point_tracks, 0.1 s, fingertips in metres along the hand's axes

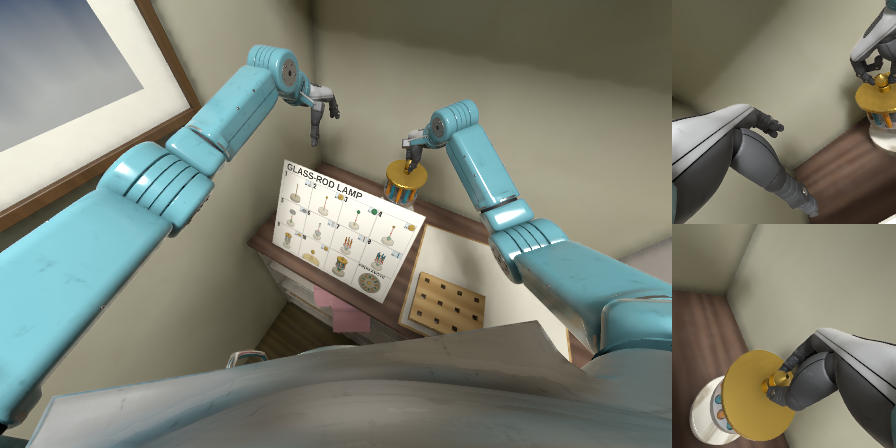R 222 -181 675, 0 58 82, -1 -82 58, 9, tips 15 30 124, 15 63 125, 6 44 70. L -29 -259 603, 10 47 88, -47 80 -38, 96, tips 15 12 123, 21 -106 124, 4 -106 125. Base. Camera 702, 0 -57 -82
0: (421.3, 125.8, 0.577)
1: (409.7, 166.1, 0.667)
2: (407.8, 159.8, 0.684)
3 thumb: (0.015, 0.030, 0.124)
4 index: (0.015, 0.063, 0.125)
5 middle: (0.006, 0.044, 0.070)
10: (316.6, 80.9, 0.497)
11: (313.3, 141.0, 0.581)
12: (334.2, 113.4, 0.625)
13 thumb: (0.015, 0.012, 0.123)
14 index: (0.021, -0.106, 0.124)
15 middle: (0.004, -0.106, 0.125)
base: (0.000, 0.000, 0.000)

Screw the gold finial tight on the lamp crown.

0: (421.2, 125.7, 0.577)
1: (407.8, 164.7, 0.670)
2: (409.7, 160.8, 0.680)
3 thumb: (0.017, 0.047, 0.119)
4 index: (0.018, 0.045, 0.119)
5 middle: (0.006, 0.044, 0.067)
10: (316.7, 81.1, 0.497)
11: (313.4, 141.1, 0.581)
12: (334.2, 113.6, 0.625)
